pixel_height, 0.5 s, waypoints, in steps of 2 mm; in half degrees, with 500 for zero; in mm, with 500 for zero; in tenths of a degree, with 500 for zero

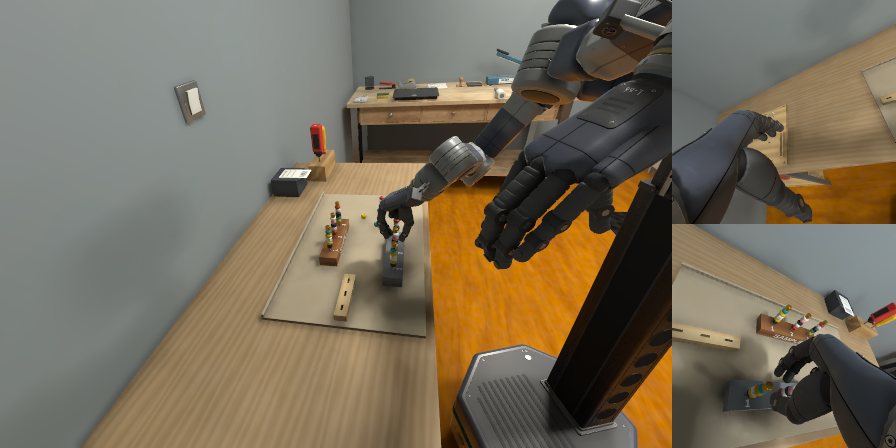R 106 461 641, 0 100 0, -79 0 62, 20, tips 15 29 124, 24 65 125, 7 64 126, -10 41 66, -21 40 59. L 188 195 259, 0 100 0, 99 0 15, 96, tips 15 12 123, 21 -106 124, 4 -106 125, -13 -107 122, -28 -104 102. Base. Camera 1402, -4 55 84, 100 8 0

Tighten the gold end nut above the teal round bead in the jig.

R394241462499496500500t500500500i500500500m500500500r500500500l500500500 L544231603500500500500 B500500500
